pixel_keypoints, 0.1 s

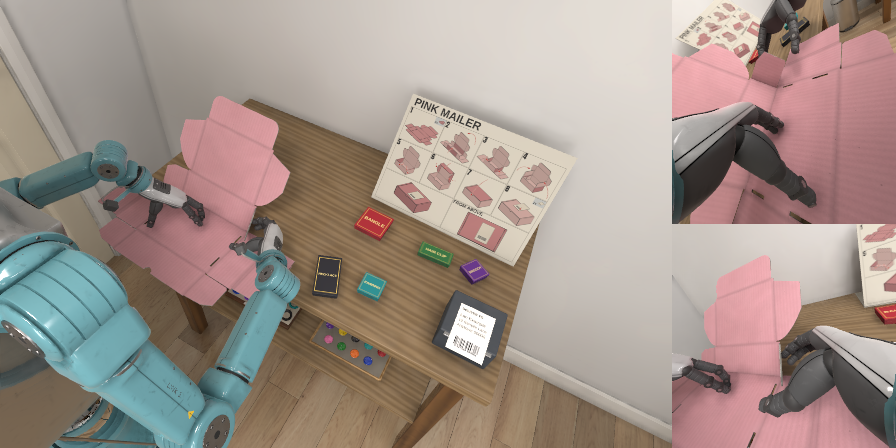R -216 26 978, -77 -6 63, 52 -63 58, 69, tips 15 5 125, 21 90 125, 4 88 125. L -407 -4 1035, -14 65 75, -97 6 -24, 96, tips 15 12 123, 21 -106 124, 4 -106 125. Base. Camera 841, 8 -64 -76

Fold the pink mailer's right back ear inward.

R433513501387524503410492499t500500500i500497501m500500500 L333448506315499504364496506t500500500i500500500m498497500 B500500500
